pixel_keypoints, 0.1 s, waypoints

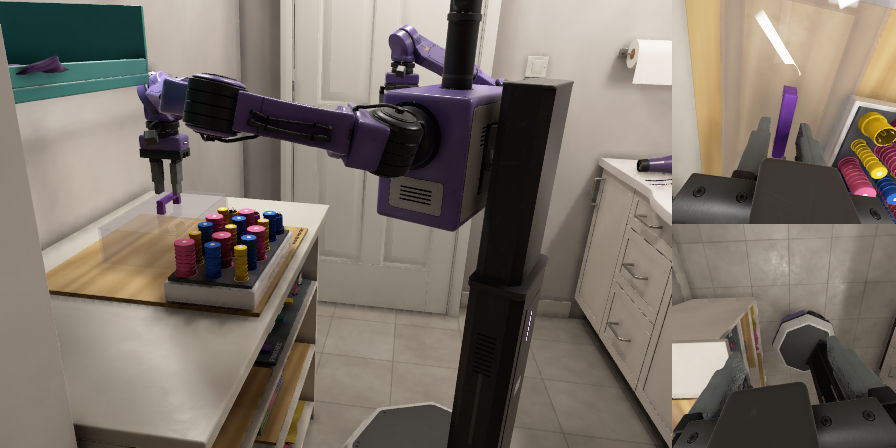R 189 -326 1499, -4 94 34, 100 3 2, 94. L -381 -81 1132, -3 94 35, 99 8 -13, 31. Camera 1266, 4 -94 -34

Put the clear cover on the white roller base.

R565275500 L329383508344462508323459508
